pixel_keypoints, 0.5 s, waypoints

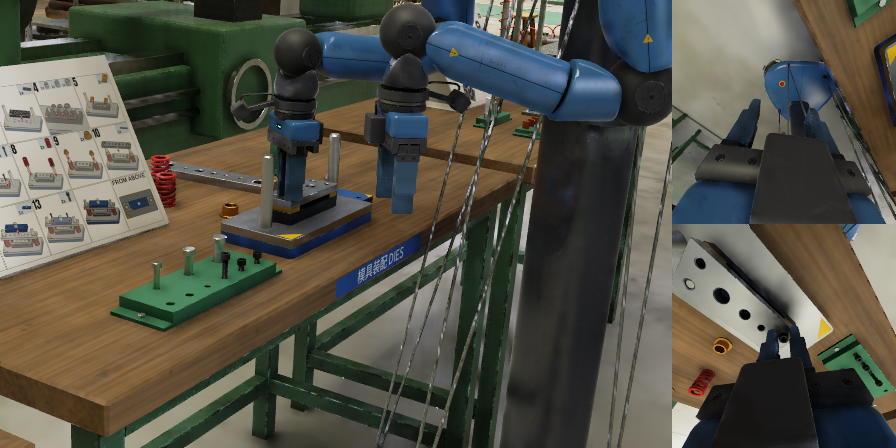R -75 -54 1613, -7 95 31, 44 31 -84, 19. L 80 -37 1371, -7 95 31, -23 -31 92, 65. Base. Camera 529, 7 -95 -30

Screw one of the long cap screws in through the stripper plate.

R457341500450446495456451505 L564330500 B500500500
